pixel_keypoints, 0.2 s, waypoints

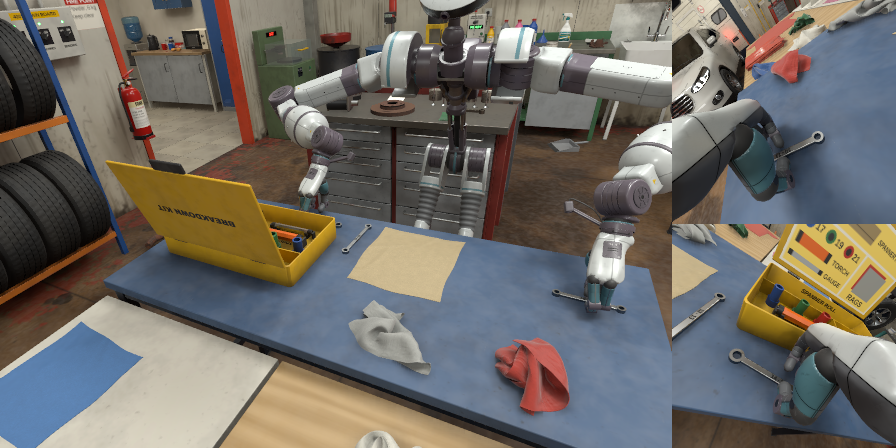R -67 -31 1342, 8 86 51, -62 44 -64, 10, tips 24 37 133, 26 80 135, 9 54 93. L 591 185 919, 7 86 50, 42 -49 77, 9, tips 24 -37 133, 26 -79 135, 9 -54 93. Base. Camera 668, -7 -86 -51

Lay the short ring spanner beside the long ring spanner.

R476442506484485508477493503t501500499i499500501m500500501 L765554500750610503751624497t500500500i500500500m500500500 B500500500
